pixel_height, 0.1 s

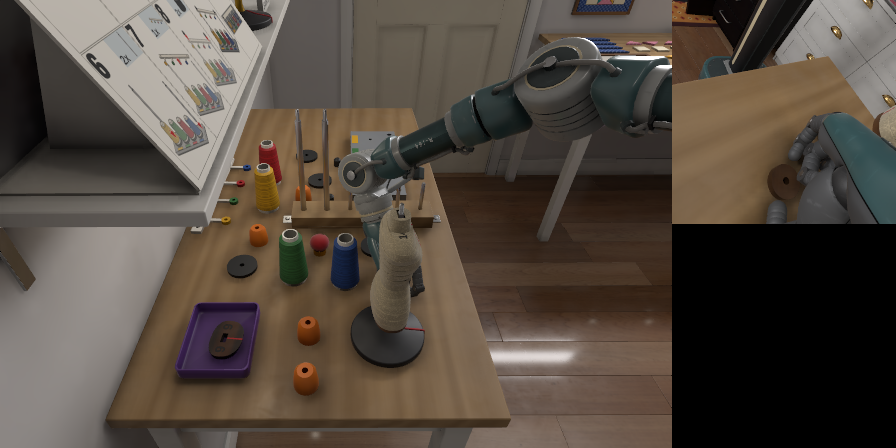R 111 594 548, 1 100 2, 48 1 -88, 27, tips 16 18 106, 16 76 107, 6 44 74, -10 40 66, -22 39 59. Base. Camera 591, 0 63 77, 100 1 0

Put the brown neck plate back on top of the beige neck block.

R396282000500500500495t501506500i501494500m500500501r500500500l500500499 B500500500
